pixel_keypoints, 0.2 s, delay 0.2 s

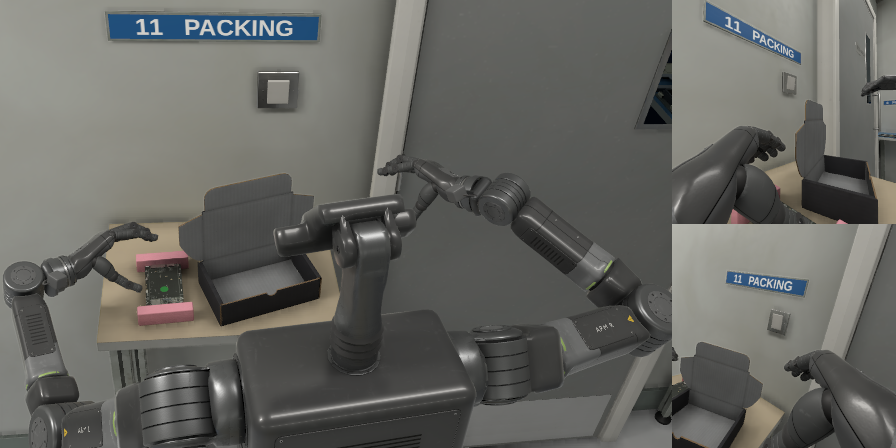R 112 -49 1480, -68 45 58, -32 -89 31, 96, tips 15 -12 123, 21 106 124, 4 106 125, -13 107 122, -28 104 102. L -374 73 1522, 79 31 53, -22 95 -23, 87, tips 15 4 125, 21 -98 125, 4 -97 125, -12 -99 122, -28 -99 105. Base. Camera 2008, 8 -77 -63

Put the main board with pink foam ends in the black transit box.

R606413500569501500548420500t500500500r500500500 L256517510291597517321524511t500500500i500500500m500500500r500500500l500500500 B500500500
